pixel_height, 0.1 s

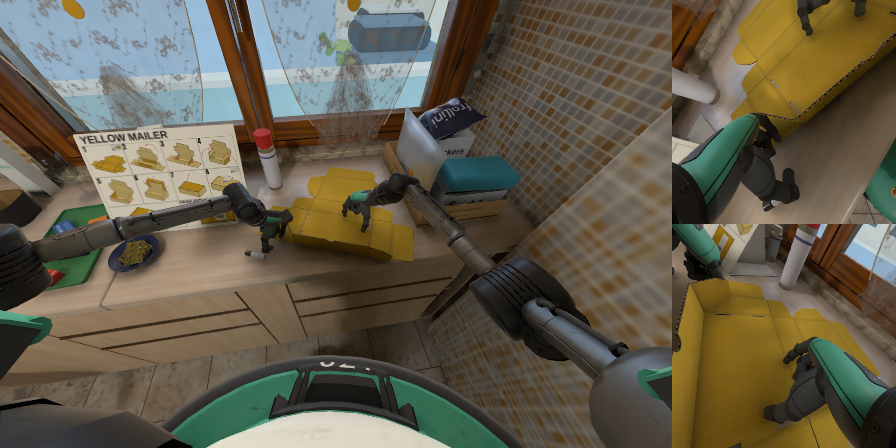R 58 560 479, -18 97 -16, -65 0 76, 49, tips 15 1 125, 16 87 126, 6 44 73, -10 41 64, -22 39 58. L -182 560 384, -9 95 -29, -28 -31 -91, 28, tips 16 -17 107, 16 -76 108, 6 -44 74, -10 -40 67, -21 -39 60. Base. Head 3 50. Camera 577, 0 77 64, 100 0 0

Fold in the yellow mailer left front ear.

R353224000498500499501t499502500i499503500m500500499l500500500 L284237021516500496501t499500500i500499499m501500501r500500500l500500500 B500500500
